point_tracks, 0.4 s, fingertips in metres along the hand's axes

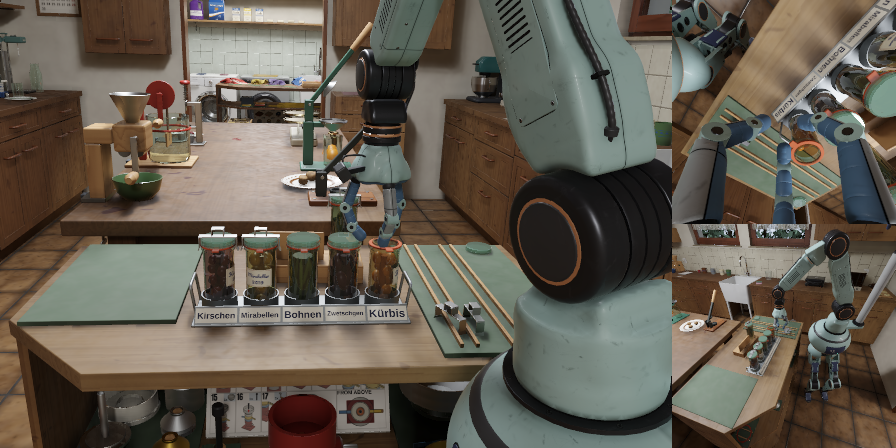R 68 16 921, -2 95 30, -29 -29 91, 36, tips 0 -26 146, 22 13 147, -23 13 147. Base. Camera 465, 3 -95 -30
0: (379.7, 160.3, 0.885)
1: (382.6, 238.2, 0.896)
2: (370.5, 227.7, 0.946)
3 thumb: (0.000, -0.026, 0.146)
4 index: (0.022, 0.013, 0.147)
5 middle: (-0.023, 0.013, 0.147)
base: (0.000, 0.000, 0.000)

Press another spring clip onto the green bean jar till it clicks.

0: (443.8, 186.6, 0.892)
1: (439.0, 263.7, 0.902)
2: (436.5, 251.6, 0.955)
4 index: (0.022, 0.013, 0.146)
5 middle: (-0.022, 0.013, 0.147)
